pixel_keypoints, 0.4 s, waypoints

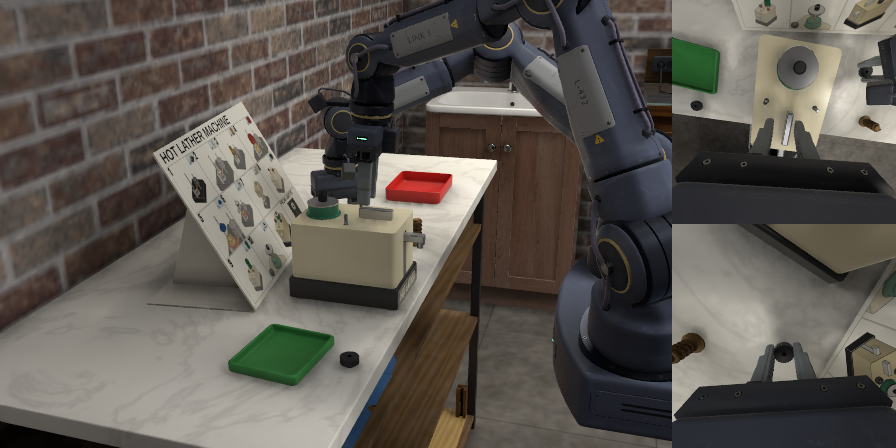R 13 13 1471, 2 94 34, -97 10 -22, 25. L 50 -49 1232, -4 93 36, 27 -34 90, 29. Base. Camera 555, -3 -94 -34

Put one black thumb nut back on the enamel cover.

R507384464518474469500481460 L527356440516461446532480436 B500500500
